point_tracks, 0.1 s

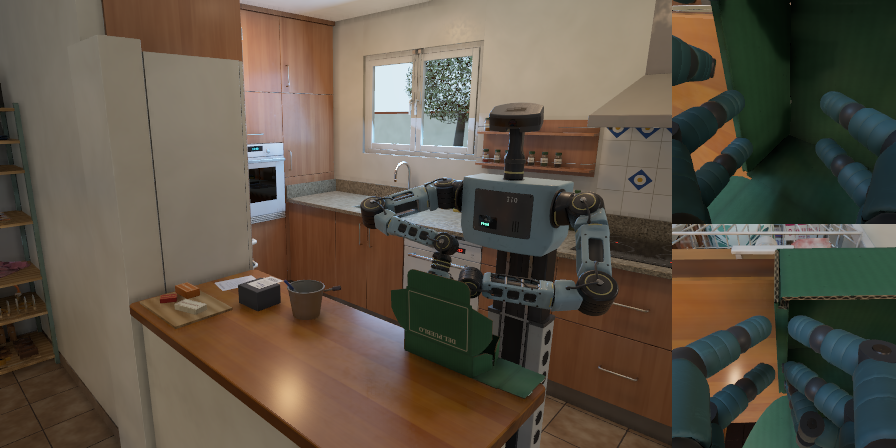R 295 276 1427, -26 96 -10, 72 12 -69, 10, tips 18 -15 130, 19 10 129, -19 9 129, -19 -14 129. L 275 319 1361, -42 72 55, 57 68 -46, 48, tips 18 31 131, 19 -33 131, -19 -31 131, -19 31 131. Base. Camera 1627, -1 -97 -23
0: (437.6, 273.4, 1.439)
1: (424.5, 309.2, 1.437)
2: (432.6, 311.6, 1.417)
3: (0.018, -0.015, 0.130)
4: (0.019, 0.010, 0.129)
5: (-0.019, 0.009, 0.129)
6: (-0.019, -0.014, 0.129)
10: (448.7, 304.2, 1.295)
11: (433.8, 337.9, 1.346)
12: (419.0, 320.1, 1.377)
13: (0.018, 0.031, 0.131)
14: (0.019, -0.033, 0.131)
15: (-0.019, -0.031, 0.131)
16: (-0.019, 0.031, 0.131)
base: (0.000, 0.000, 0.000)

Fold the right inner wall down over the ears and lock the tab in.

0: (436.8, 270.5, 1.436)
1: (421.8, 305.5, 1.440)
2: (431.2, 308.7, 1.416)
3: (0.018, -0.016, 0.131)
4: (0.019, 0.016, 0.131)
5: (-0.019, 0.016, 0.131)
6: (-0.019, -0.017, 0.131)
10: (447.5, 306.7, 1.301)
11: (432.1, 339.3, 1.352)
12: (420.3, 325.8, 1.377)
14: (0.019, -0.005, 0.126)
